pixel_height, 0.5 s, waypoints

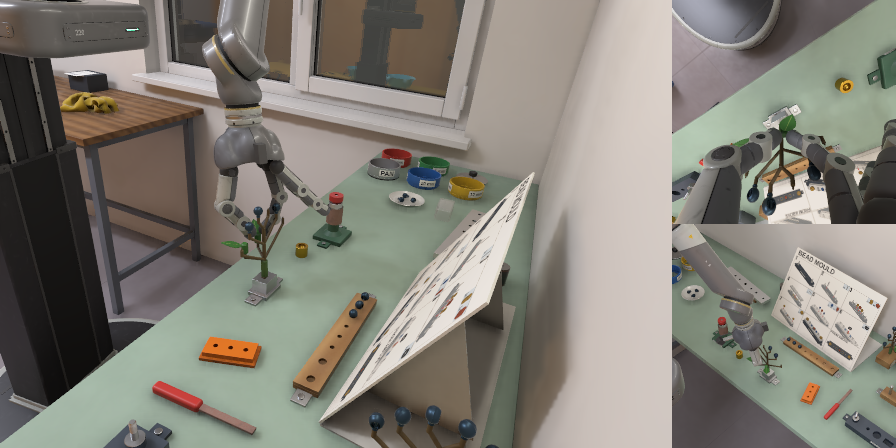R -107 372 690, 14 98 -12, 85 -5 53, 4, tips 0 -15 176, 30 125 157, 0 13 178, -30 123 159. Camera 494, 4 46 89, 100 -9 0

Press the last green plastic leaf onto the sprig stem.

R256224120496504502499t500500500i500500500m500499500r500503497
